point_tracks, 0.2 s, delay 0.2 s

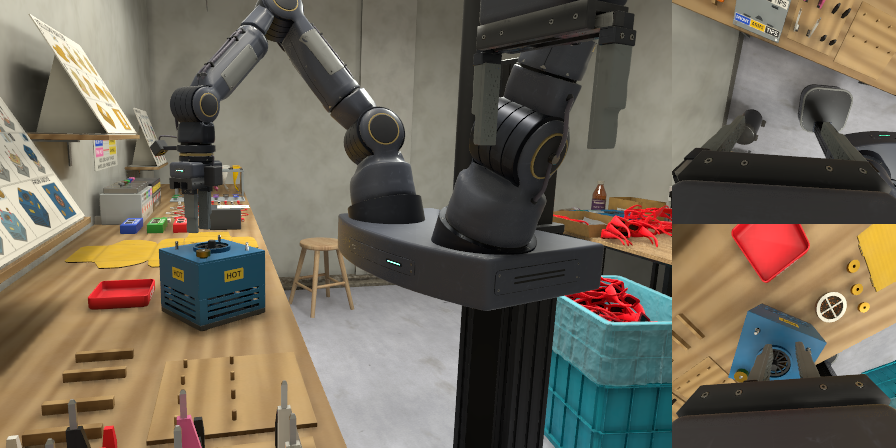R -263 2 962, -2 99 17, 28 -16 95, 32. L 171 -78 428, -2 98 17, -47 -16 87, 110. Base. Camera 337, 2 -98 -17
0: (195.8, 160.7, 0.942)
1: (190.2, 226.0, 0.937)
2: (205.0, 221.7, 0.987)
10: (548.3, -18.6, 0.408)
11: (480.9, 131.5, 0.485)
12: (607.2, 131.8, 0.372)
base: (0.000, 0.000, 0.000)

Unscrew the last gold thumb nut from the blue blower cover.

0: (197.3, 162.1, 0.897)
1: (187.9, 230.3, 0.896)
2: (210.4, 226.3, 0.939)
10: (548.6, -18.6, 0.407)
11: (481.0, 131.6, 0.485)
12: (607.5, 132.0, 0.372)
